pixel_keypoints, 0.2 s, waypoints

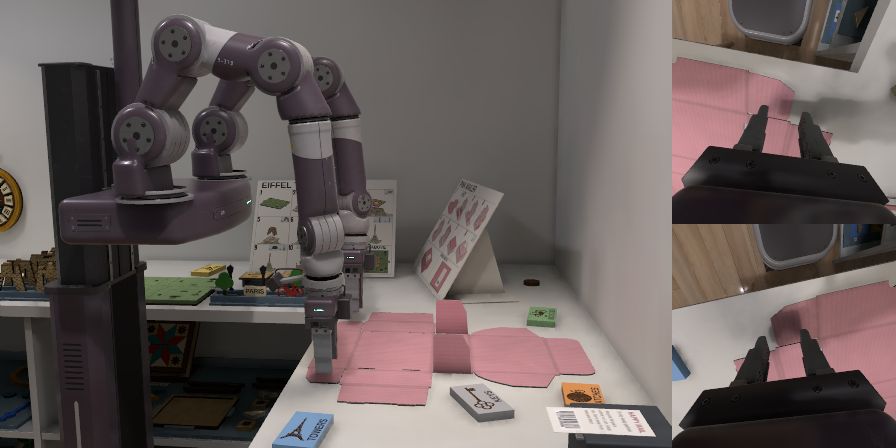R -16 230 1235, 4 97 25, 15 -25 95, 44. L 40 177 1581, 1 100 4, 17 -4 98, 44. Base. Camera 1208, -2 -99 -15

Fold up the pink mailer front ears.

R488622507 L516557497518634498513642497 B500501500
